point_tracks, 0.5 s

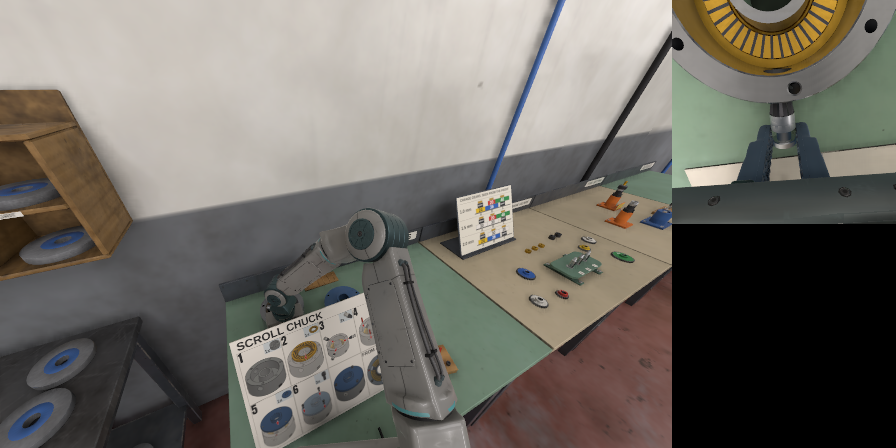R -159 376 753, 0 85 53, 93 -19 31, 21. Base. Camera 772, 0 -85 -53
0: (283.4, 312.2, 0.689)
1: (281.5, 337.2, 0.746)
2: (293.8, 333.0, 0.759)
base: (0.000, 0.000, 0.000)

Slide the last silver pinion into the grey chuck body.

0: (281.9, 305.1, 0.710)
1: (283.3, 328.8, 0.771)
2: (289.1, 326.9, 0.777)
